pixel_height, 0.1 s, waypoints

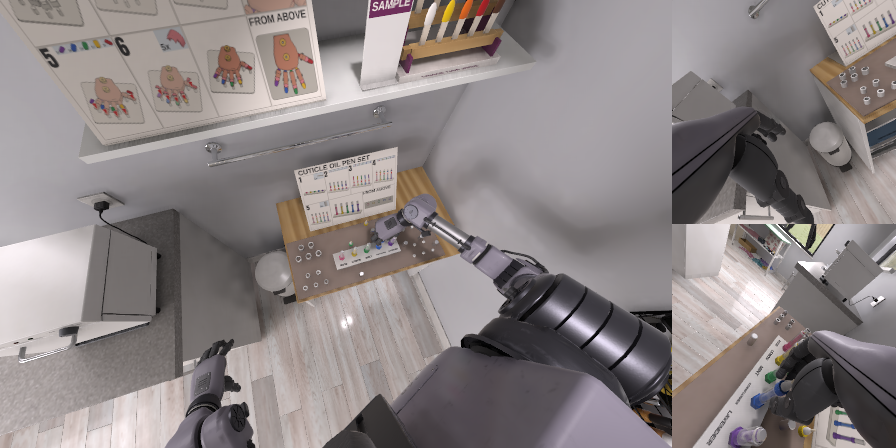R 189 839 296, 1 100 2, -94 1 -35, 24, tips 15 27 124, 22 67 125, 5 66 125, -11 40 66, -27 37 59. L -290 731 -113, 0 100 0, 41 0 -91, 96, tips 15 12 123, 26 -105 124, 5 -106 125, -16 -106 122, -40 -102 103. Base. Camera 960, 0 92 40, 100 0 0

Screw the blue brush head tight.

R382239122498440500498t500502500i500499500m500498500r500501499l500501500 L231364230500499500500t500500500 B500501500
